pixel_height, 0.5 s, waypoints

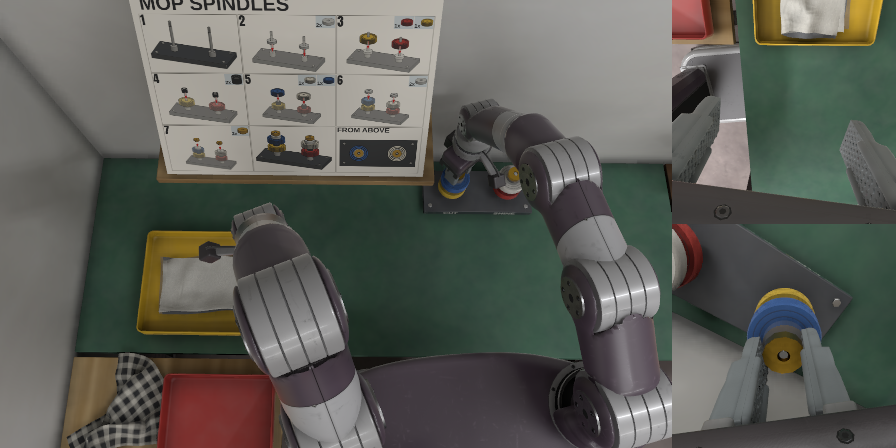R 249 1169 514, 1 100 0, -76 0 -65, 28. L -101 978 245, 0 100 -1, 19 1 98, 93. Base. Camera 1287, 0 95 32, 100 1 0

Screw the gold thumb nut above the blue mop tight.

R457172117500601500472 L277274309500500500500 B500500500
